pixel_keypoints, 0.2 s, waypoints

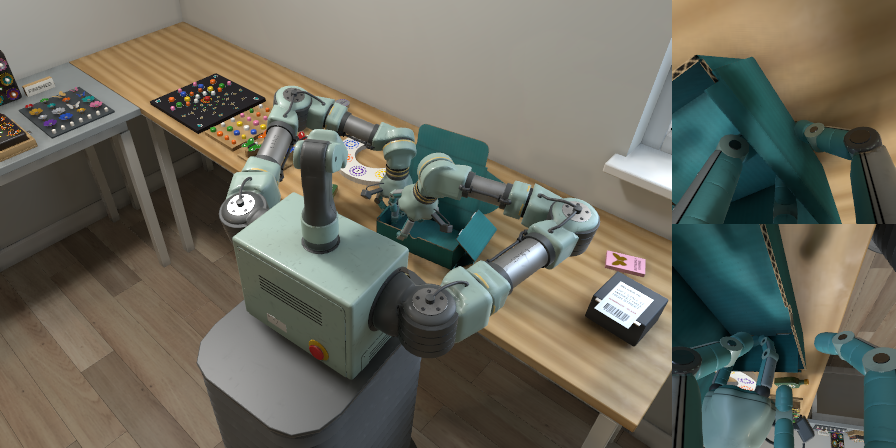R 174 -10 1408, -18 39 90, -96 10 -24, 64, tips 0 -40 146, 35 20 146, -35 20 146. L 160 -17 1534, 2 75 67, -82 -36 44, 3, tips 0 18 144, 4 -1 146, -6 -1 145. Base. Camera 1032, -3 -75 -66

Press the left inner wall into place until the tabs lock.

R572464513572489515539494512t500499500i500500500m500500500 L559438500551485502563493498t500484491i473514476m526513477 B500499500
